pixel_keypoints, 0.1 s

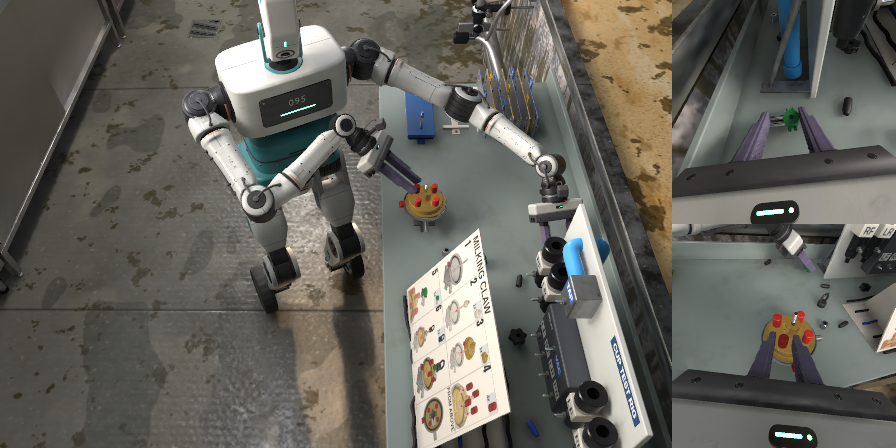R 215 -109 1617, 77 58 28, -36 75 -56, 28. L 592 105 1529, 14 99 5, -99 14 -4, 51. Base. Camera 1327, -5 -62 -79

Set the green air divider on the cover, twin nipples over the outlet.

R537393493 L717479490710549491733546489 B500500500
